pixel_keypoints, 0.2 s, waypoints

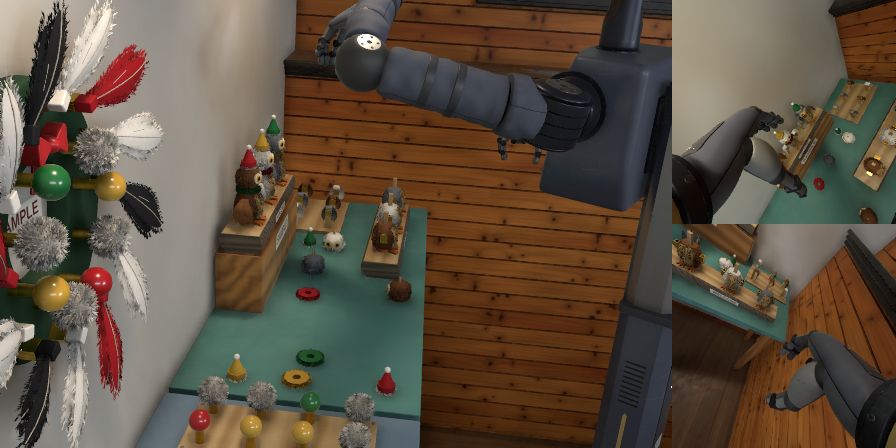R 479 -175 2051, -5 93 37, -93 -18 33, 65, tips 15 7 125, 24 86 126, 6 87 126, -10 40 66, -22 39 60. L 32 -338 1654, -5 93 37, 80 26 -54, 96, tips 15 12 123, 21 -106 124, 4 -106 125, -13 -107 122, -28 -104 102. Base. Camera 775, 5 -93 -37

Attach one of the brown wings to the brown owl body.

R688331500700402499664395500t500500500i500500500m500501500r500500500l500500500 L518171500 B522501569
